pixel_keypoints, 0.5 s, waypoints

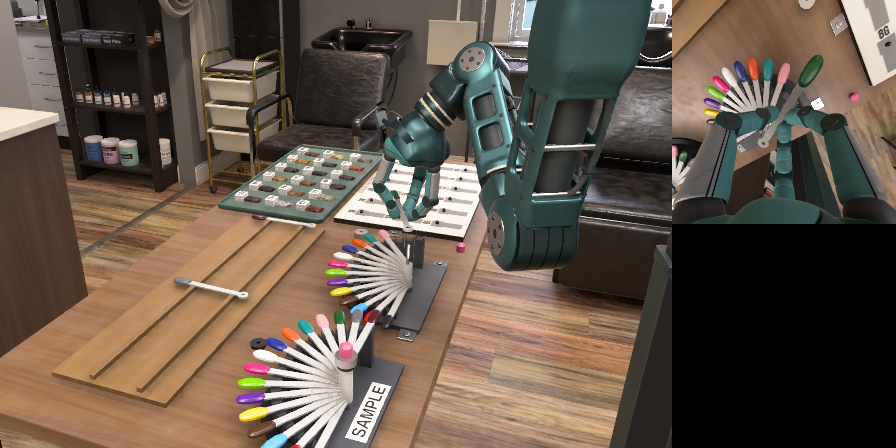R 111 -21 977, -11 86 50, 99 4 13, 7, tips 0 -16 152, 9 5 150, -9 5 149. Base. Camera 1401, 0 -91 -42

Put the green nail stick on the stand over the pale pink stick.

R584392496564498490577499488t500508496i497497498m504496497 B500500500
